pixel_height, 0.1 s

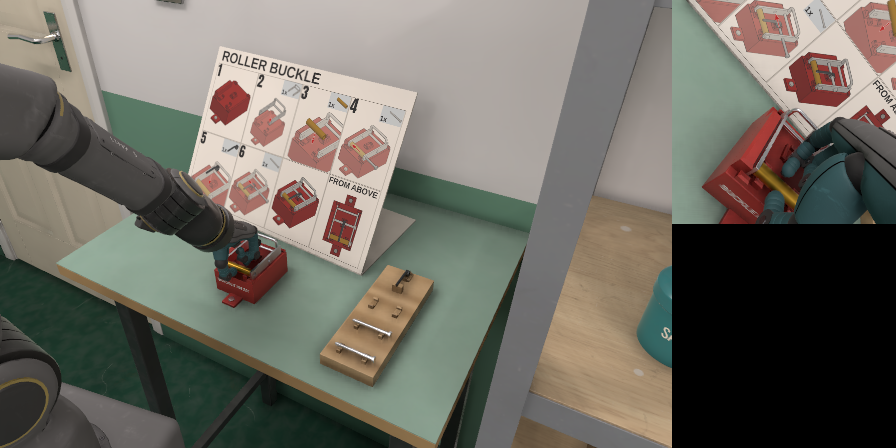R -147 532 629, 2 100 -1, 55 0 83, 9, tips 15 25 90, 15 54 91, 6 37 56. Base. Camera 573, 0 58 82, 100 0 0

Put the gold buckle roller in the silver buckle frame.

R241263057500500500501t500500500i500501501m500500500
